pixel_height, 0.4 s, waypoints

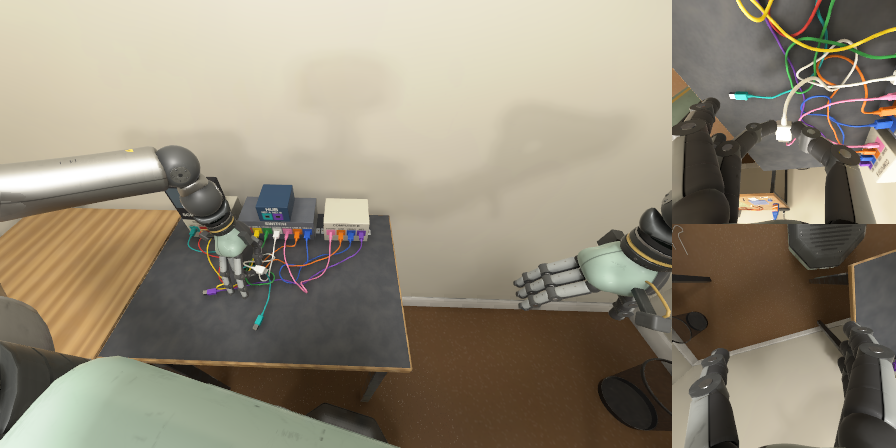R 413 426 195, 0 100 0, -97 0 26, 126, tips 0 -75 145, 23 74 147, 0 74 147, -23 74 147. L -217 575 363, 25 96 -10, 34 1 94, 14, tips 0 17 144, 23 -78 145, 0 -15 146, -23 -78 145. Base. Camera 701, 0 75 67, 100 0 0

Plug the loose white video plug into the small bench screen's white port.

R569301276i500500500m500500500r500500500 L247255135500423499486t500482492i500500500m500529485r500500500 B500500500
